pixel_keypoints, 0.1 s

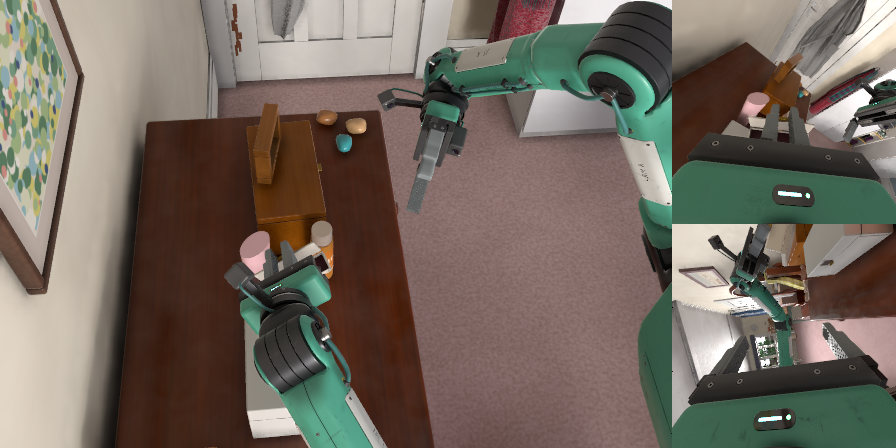R 125 -53 1076, -29 88 -37, -3 38 93, 110. L -80 43 1020, -14 -52 84, 87 -46 -14, 15. Camera 2246, 1 -58 -81

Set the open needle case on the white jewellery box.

R601346500 L458626496444553501432565496
